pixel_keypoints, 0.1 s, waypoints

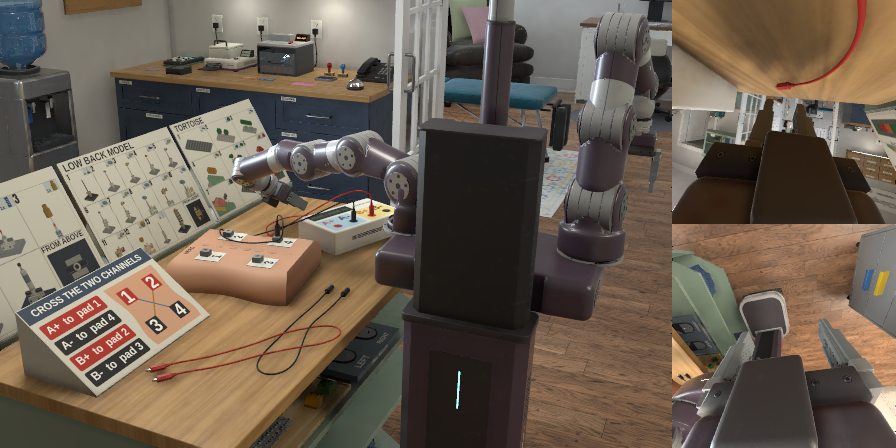R 666 -93 1815, 0 94 35, 92 14 -37, 94. L -108 -61 2279, 61 36 71, -65 -28 70, 30. Base. Camera 1600, 0 -94 -35

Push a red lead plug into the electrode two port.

R795362500762433500814442500 L439445505460465506473473504 B500500500
